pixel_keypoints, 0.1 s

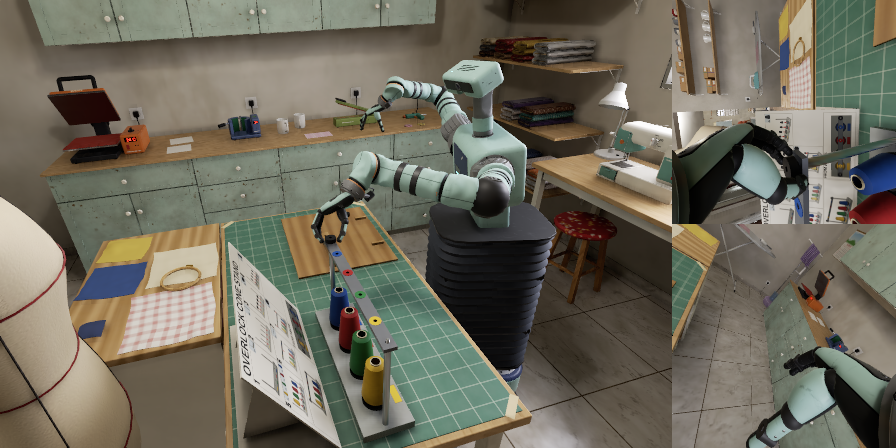R 160 -422 1721, 4 87 49, -89 -18 41, 81, tips 13 -10 103, 18 89 104, 3 90 105. L -12 35 959, -1 98 -20, 100 0 -7, 30, tips 19 -20 103, 21 -63 106, 5 -62 105. Base. Camera 1607, -4 -88 -48

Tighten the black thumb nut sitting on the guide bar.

R535316500 L491450499506518504483521497t495502501i499501500 B500500500
